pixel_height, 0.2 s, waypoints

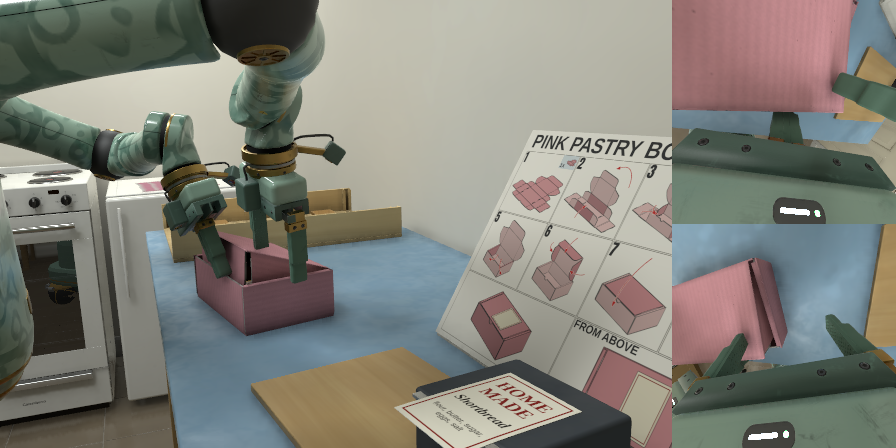R -85 203 802, 0 98 20, 49 18 -86, 110. L -175 235 863, 36 89 -28, 45 -43 -78, 0. Base. Camera 317, -1 20 98, 100 4 0

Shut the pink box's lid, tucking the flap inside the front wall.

R277281077500499498501 L208260096499499500500 B500500500
